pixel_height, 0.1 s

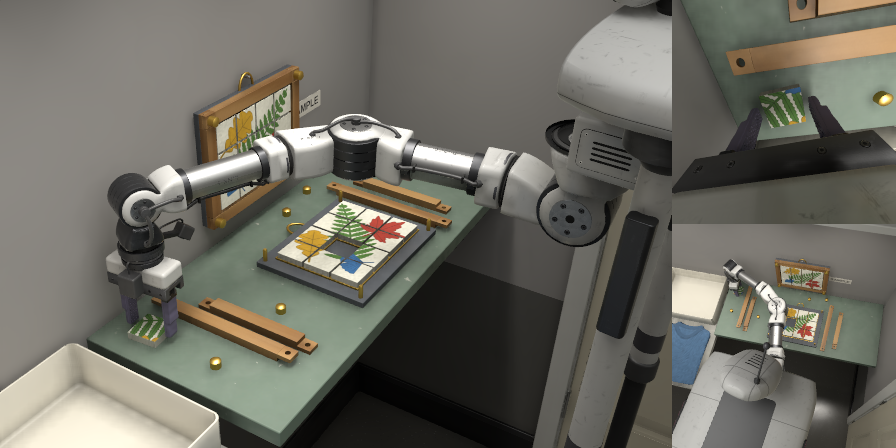R -283 802 989, 0 100 -1, 90 -1 -44, 66. Base. Camera 827, 1 53 85, 100 -2 0

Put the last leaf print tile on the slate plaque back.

R150321023500500500500 B500500500
